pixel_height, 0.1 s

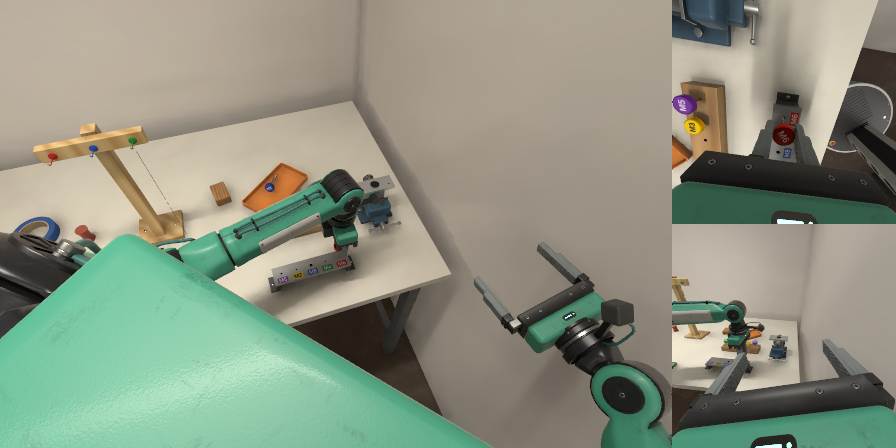R 287 512 280, -37 16 92, 89 -23 40, 110. L 10 761 479, 0 100 0, 28 0 -96, 29. Camera 853, 0 81 58, 100 0 0

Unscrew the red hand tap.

R512267340500500500500 L339246093500499500494
